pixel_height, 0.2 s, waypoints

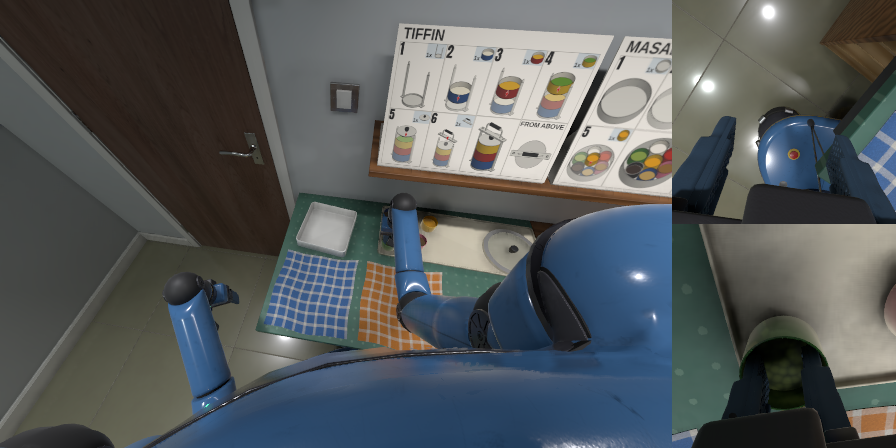R 208 808 463, 0 100 0, 99 0 -16, 27. L -348 748 211, -4 99 14, 96 0 28, 70. Base. Camera 852, 0 83 56, 100 0 0

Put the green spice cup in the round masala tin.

R389240044500500500503 L222302105 B500500500
